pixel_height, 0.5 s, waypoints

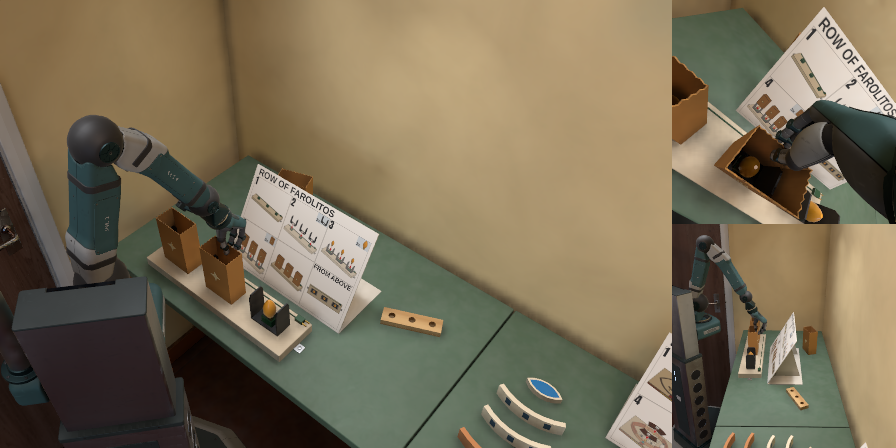R -253 1283 1192, -13 98 -18, 63 22 74, 1, tips 16 38 124, 24 53 126, 7 54 126. Base. Camera 1451, 2 70 71, 100 -2 0

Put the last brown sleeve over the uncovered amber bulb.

R229248168500500500529t500487500i500516500m500516500 B501500500
